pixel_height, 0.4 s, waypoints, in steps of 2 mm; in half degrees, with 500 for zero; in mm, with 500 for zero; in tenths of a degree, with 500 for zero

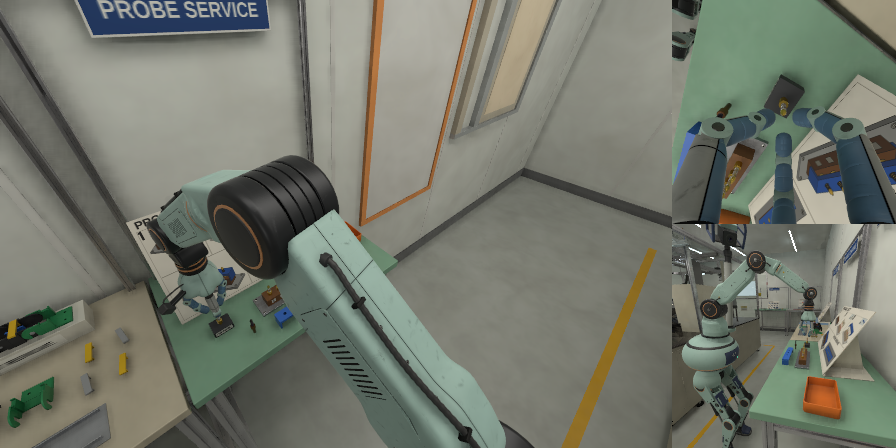R -307 585 406, 1 100 0, -64 1 77, 21, tips 0 -19 147, 16 9 147, -16 9 147. Base. Camera 1553, 0 62 79, 100 0 0

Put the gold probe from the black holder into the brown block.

R216314468500501500499i500500500m500500499 B500500500
